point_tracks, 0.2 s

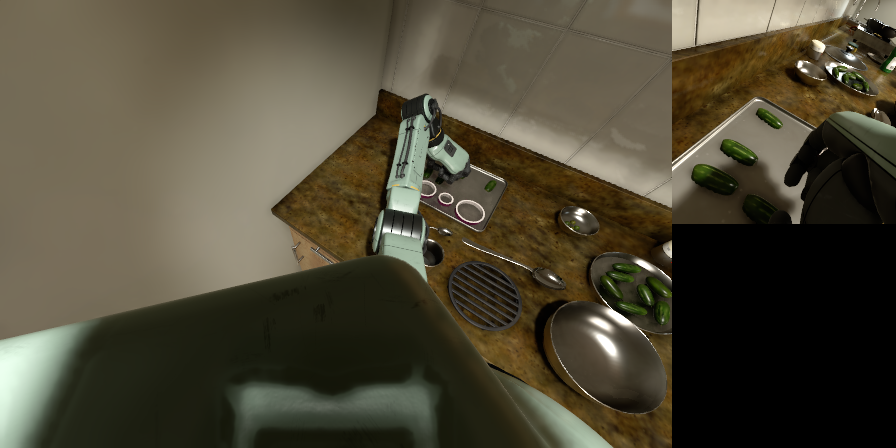R 351 -165 853, 11 36 93, 85 45 -28, 15, tips 22 32 129, 23 81 131, 7 52 89, -13 48 79. Base. Head 76 58. Camera 1526, 0 -53 -85
0: (454.1, 149.6, 0.742)
1: (437.5, 170.3, 0.858)
2: (448.0, 174.6, 0.848)
3: (0.022, 0.032, 0.129)
4: (0.023, 0.081, 0.131)
5: (0.007, 0.052, 0.089)
6: (-0.013, 0.048, 0.079)
base: (0.000, 0.000, 0.000)
head: (1.328, 1.012)

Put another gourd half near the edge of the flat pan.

0: (451.2, 154.8, 0.764)
1: (436.4, 173.0, 0.881)
2: (446.3, 177.6, 0.871)
3: (0.023, 0.031, 0.129)
4: (0.023, 0.080, 0.131)
